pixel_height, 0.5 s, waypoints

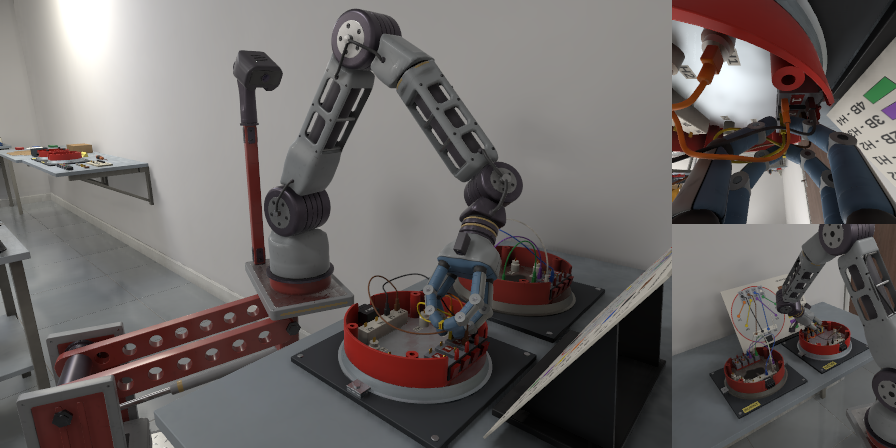R 165 335 608, -40 72 -57, 76 -8 -64, 7, tips 18 -15 147, 18 9 144, -18 7 146, -18 -7 146. Base. Camera 414, -1 27 96, 100 2 0

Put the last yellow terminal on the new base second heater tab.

R450319084500500500509t500500500i500510505m500449450r500552447 B500500500
